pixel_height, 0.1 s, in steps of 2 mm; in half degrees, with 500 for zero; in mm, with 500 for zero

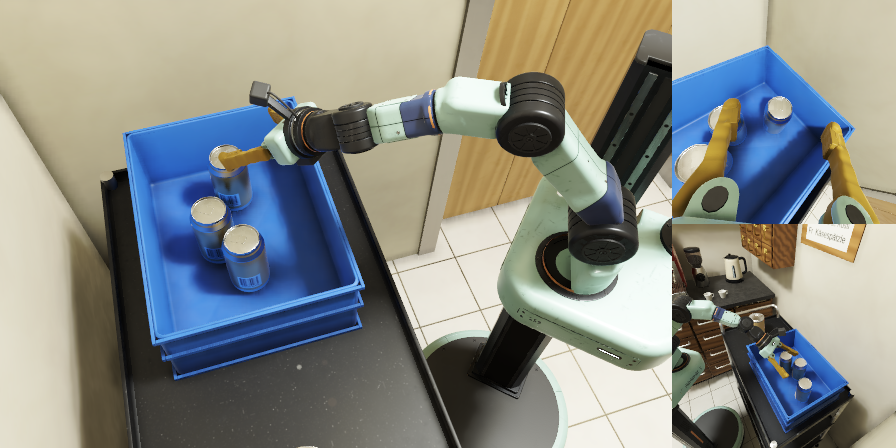R -127 683 626, -67 58 46, 57 0 82, 100. Camera 1754, 0 82 57, 100 1 0

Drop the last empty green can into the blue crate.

R256133542500500499500
